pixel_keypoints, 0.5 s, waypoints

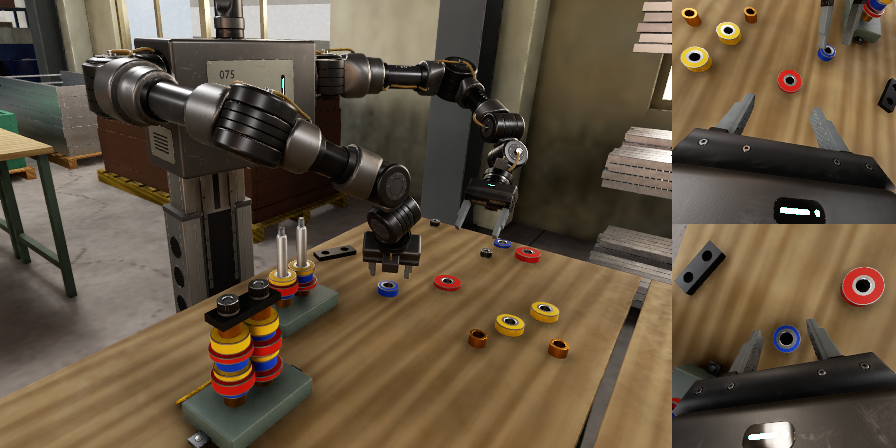R 116 101 1001, 6 54 84, 99 7 -12, 61. L 330 10 1088, -45 84 -31, -81 -24 54, 78. Base. Camera 518, 2 -93 -37

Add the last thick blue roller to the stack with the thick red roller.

R555527500534567500572572500 L698458578670513564712524583
